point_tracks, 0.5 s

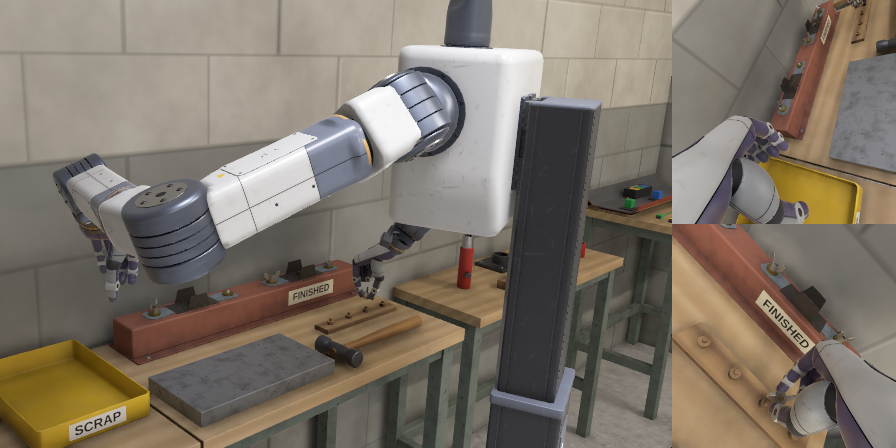R 74 165 1742, -5 96 26, -85 -18 50, 4, tips 15 33 124, 16 60 126, 6 44 68, -9 40 60, -21 40 55. L -359 102 1217, -5 96 26, -2 26 -97, 64, tips 15 -8 124, 21 -86 126, 4 -86 126, -13 -86 122, -28 -88 109. Base. Camera 669, 5 -96 -26
0: (368.6, 244.1, 1.711)
1: (370.0, 293.1, 1.736)
2: (361.4, 290.9, 1.748)
3: (0.015, 0.033, 0.124)
4: (0.016, 0.060, 0.126)
5: (0.006, 0.044, 0.068)
6: (-0.009, 0.040, 0.060)
7: (-0.021, 0.040, 0.055)
10: (118.0, 214.4, 1.186)
11: (112.2, 292.6, 1.177)
12: (127.6, 275.6, 1.257)
13: (0.015, -0.008, 0.124)
14: (0.021, -0.086, 0.126)
15: (0.004, -0.086, 0.126)
16: (-0.013, -0.086, 0.122)
17: (-0.028, -0.088, 0.109)
base: (0.000, 0.000, 0.000)

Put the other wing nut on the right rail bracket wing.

0: (352.5, 239.1, 1.699)
1: (353.6, 288.4, 1.725)
2: (346.2, 286.7, 1.734)
3: (0.015, 0.041, 0.123)
4: (0.017, 0.053, 0.124)
6: (-0.010, 0.041, 0.060)
10: (117.9, 214.4, 1.186)
11: (112.2, 292.6, 1.177)
12: (127.5, 275.6, 1.258)
14: (0.021, -0.087, 0.125)
17: (-0.027, -0.088, 0.109)
